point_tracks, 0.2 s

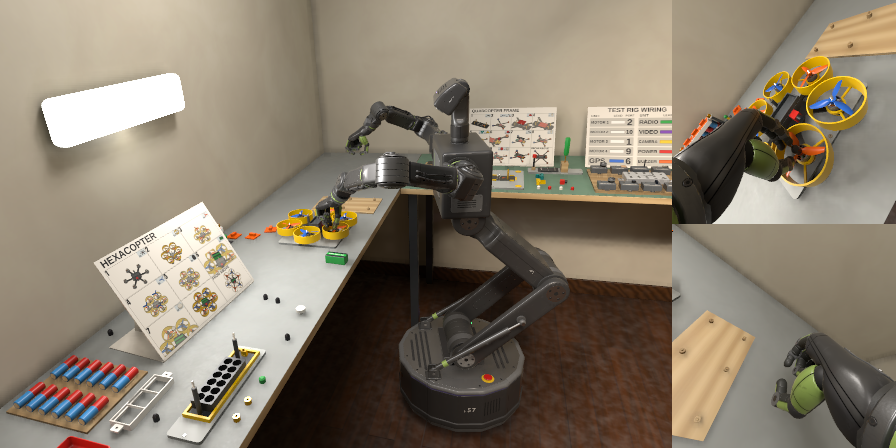R 97 -304 2161, 7 92 39, -91 -10 39, 11, tips 17 29 106, 18 65 108, 6 44 74, -10 40 66, -21 39 59. L -16 3 1782, 3 90 43, 69 29 -66, 15, tips 14 -32 124, 24 -62 125, 6 -62 125, -10 -40 66, -21 -39 60. Base. Camera 1590, -8 -92 -39
0: (355.4, 128.0, 2.114)
1: (360.0, 154.9, 2.155)
2: (353.6, 154.6, 2.167)
3: (0.017, 0.029, 0.106)
4: (0.018, 0.065, 0.108)
5: (0.006, 0.044, 0.074)
6: (-0.010, 0.040, 0.066)
7: (-0.021, 0.039, 0.059)
10: (329.5, 193.5, 1.730)
11: (334.1, 225.2, 1.771)
12: (327.5, 222.4, 1.794)
13: (0.014, -0.032, 0.124)
14: (0.024, -0.062, 0.125)
15: (0.006, -0.062, 0.125)
16: (-0.010, -0.040, 0.066)
17: (-0.021, -0.039, 0.060)
base: (0.000, 0.000, 0.000)

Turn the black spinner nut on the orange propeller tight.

0: (355.4, 128.0, 2.114)
1: (359.9, 155.0, 2.155)
2: (353.5, 154.6, 2.167)
4: (0.017, 0.065, 0.108)
5: (0.006, 0.044, 0.073)
10: (331.6, 194.9, 1.719)
11: (336.0, 226.7, 1.760)
12: (329.6, 224.0, 1.782)
13: (0.014, -0.033, 0.124)
15: (0.007, -0.061, 0.124)
17: (-0.022, -0.039, 0.059)
